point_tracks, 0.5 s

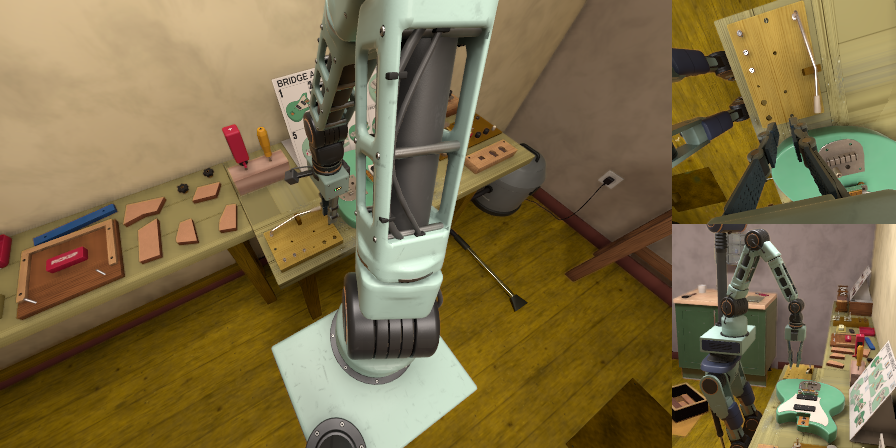R -18 -30 723, 1 54 84, -48 -74 47, 21. Base. Camera 669, 0 -55 -83
0: (327.1, 183.1, 0.622)
1: (332.0, 217.5, 0.713)
2: (325.0, 207.0, 0.733)
base: (0.000, 0.000, 0.000)

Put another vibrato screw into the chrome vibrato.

0: (297.7, 212.9, 0.602)
1: (306.8, 245.2, 0.692)
2: (299.9, 232.8, 0.713)
